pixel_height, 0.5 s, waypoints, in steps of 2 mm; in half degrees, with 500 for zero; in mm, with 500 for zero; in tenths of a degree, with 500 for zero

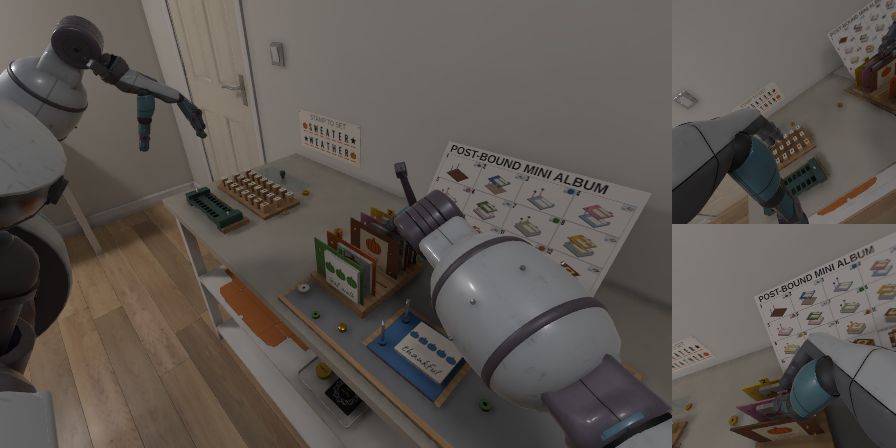R 129 413 619, -45 61 65, 87 15 47, 4, tips 21 41 153, 24 75 155, 8 54 93. L -423 270 823, 0 100 0, -76 0 -65, 119, tips 21 14 152, 30 -130 154, 6 -130 154. Base. Camera 1353, -2 55 83, 100 3 0

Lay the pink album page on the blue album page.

R397227464500500500499t500502500i500498500m500500500 L173137542 B500500500
